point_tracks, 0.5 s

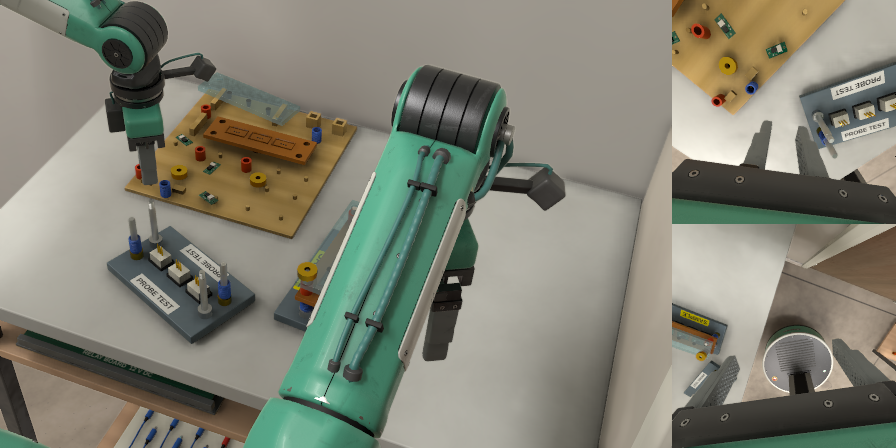R 79 70 837, -5 73 68, 15 68 -72, 110. L -265 -80 1254, -5 74 68, 26 66 -70, 29. Base. Camera 917, 5 -73 -68
0: (435.3, 201.8, 0.755)
1: (404.9, 249.2, 0.883)
2: (435.8, 351.4, 0.790)
10: (138.3, 95.4, 1.173)
11: (149.0, 177.2, 1.237)
12: (145.0, 155.8, 1.271)
base: (0.000, 0.000, 0.000)

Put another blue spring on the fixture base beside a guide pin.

0: (435.1, 202.2, 0.755)
1: (404.8, 249.6, 0.883)
2: (435.7, 351.8, 0.790)
10: (154.1, 100.0, 1.249)
11: (163.7, 176.8, 1.313)
12: (159.5, 156.5, 1.347)
